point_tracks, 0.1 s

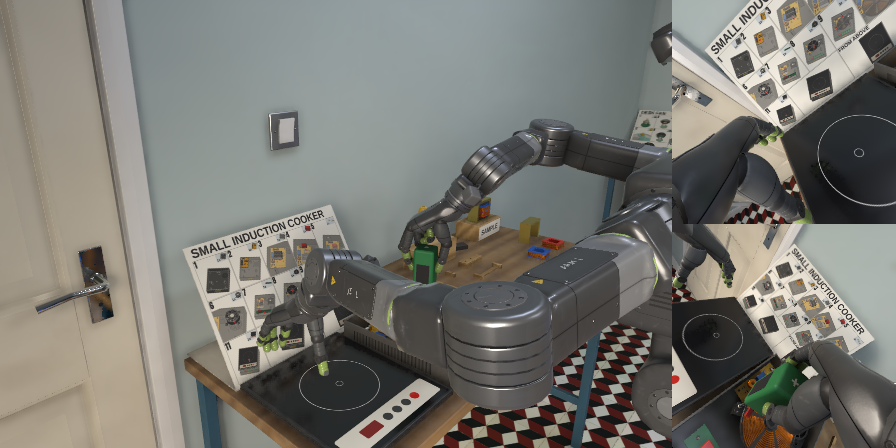R 179 81 1005, 1 95 30, -95 -9 30, 35, tips 21 19 124, 22 70 125, 5 69 125, -10 43 56, -22 42 51. L -62 228 869, 2 95 32, 70 22 -68, 96, tips 15 12 123, 21 -106 124, 4 -106 125, -13 -107 122, -28 -104 102. Base. Camera 627, -2 -95 -32
0: (426.4, 205.6, 0.970)
1: (437.5, 264.3, 0.997)
2: (410.0, 261.3, 1.014)
3: (0.021, 0.019, 0.124)
4: (0.022, 0.070, 0.125)
5: (0.005, 0.069, 0.125)
6: (-0.010, 0.043, 0.056)
7: (-0.022, 0.042, 0.051)
10: (296.8, 291.5, 0.830)
11: (322.1, 367.3, 0.829)
12: (278.9, 340.8, 0.908)
13: (0.015, 0.012, 0.123)
14: (0.021, -0.106, 0.124)
15: (0.004, -0.106, 0.125)
16: (-0.013, -0.107, 0.122)
17: (-0.028, -0.104, 0.102)
base: (0.000, 0.000, 0.000)

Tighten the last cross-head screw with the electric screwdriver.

0: (425.9, 204.3, 0.969)
1: (433.4, 262.7, 0.998)
2: (413.1, 260.7, 1.010)
3: (0.026, 0.056, 0.111)
4: (0.021, 0.053, 0.120)
5: (0.005, 0.054, 0.118)
10: (296.6, 291.9, 0.830)
11: (322.0, 367.6, 0.829)
12: (278.7, 341.0, 0.908)
